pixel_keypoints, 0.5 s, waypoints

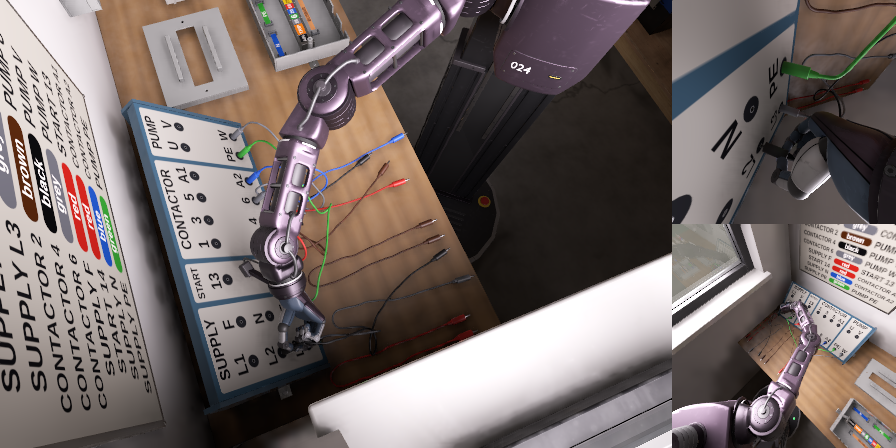R -75 228 797, -18 97 -14, 70 23 68, 0, tips 14 30 89, 15 48 91, 6 37 58, -8 33 52, -17 33 47. Base. Camera 958, 4 -34 -94

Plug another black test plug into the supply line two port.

R459595504442695507448696503t504525482i506476479m500500495r500500497l500500497 B500500500
